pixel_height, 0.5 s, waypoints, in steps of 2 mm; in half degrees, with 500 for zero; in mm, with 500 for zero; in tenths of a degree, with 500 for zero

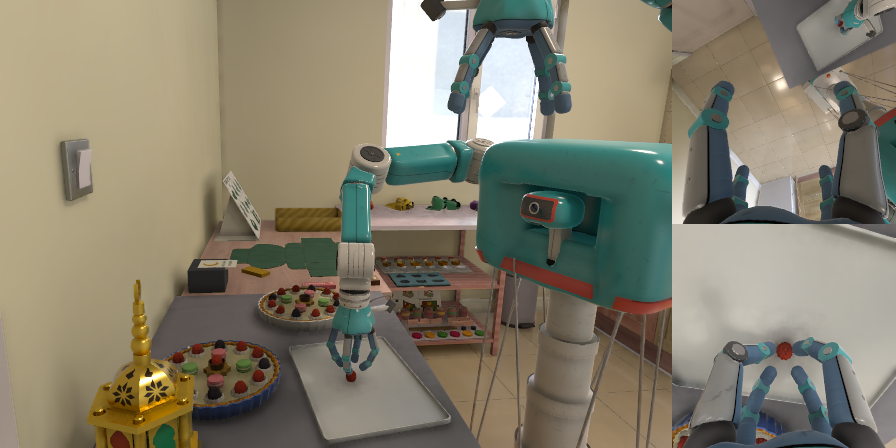R 43 470 850, 0 100 0, -29 0 -96, 28, tips 0 -21 123, 21 0 123, 0 21 123, -21 0 123. L 191 -24 544, 0 100 0, -48 0 88, 126, tips 0 73 123, 73 0 123, 0 -73 123, -73 0 123. Base. Camera 1272, 1 21 98, 100 -2 0

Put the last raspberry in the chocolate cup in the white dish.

R350370392500500500473t500506500i491500500m500492499r509500500 L504103648500500500500 B499500500
